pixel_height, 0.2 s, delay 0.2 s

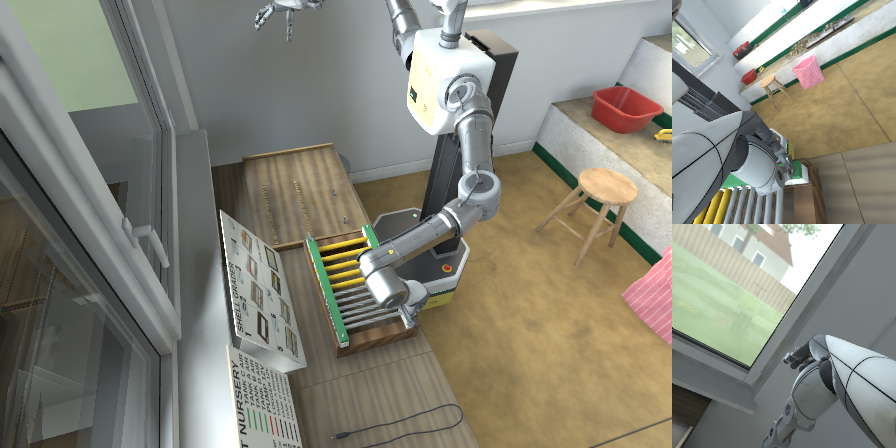R -230 607 1557, -41 90 -12, -90 -43 -11, 104, tips 9 -10 133, 25 112 135, 7 113 135, -11 113 131. L 216 988 584, 0 100 0, -78 0 -63, 0, tips 18 -45 131, 17 -65 135, 7 -47 69, -11 -45 61. Base. Camera 1101, 0 73 69, 100 0 0

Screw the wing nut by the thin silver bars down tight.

R273032493500500500500t500500500i500500500m500500500r500500500 L410313112500501500509t498513502i500491500m500500502r500501503
